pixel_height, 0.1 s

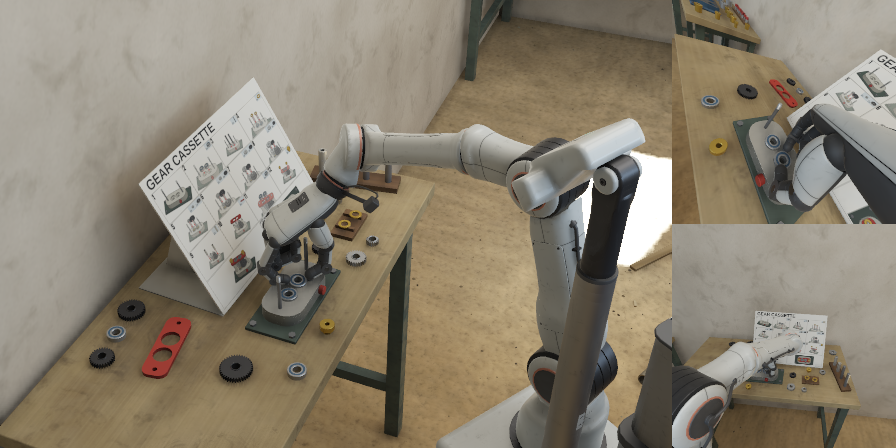R -84 1211 1364, 0 99 -10, -96 -3 -29, 15, tips 24 40 155, 25 89 157, 9 63 92, -15 60 82, -31 58 74. Base. Camera 1246, 0 62 79, 100 1 0

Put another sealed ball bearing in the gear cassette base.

R296282032500500500485t500504498i501496498m500500500r500500500l501500500 B500500500
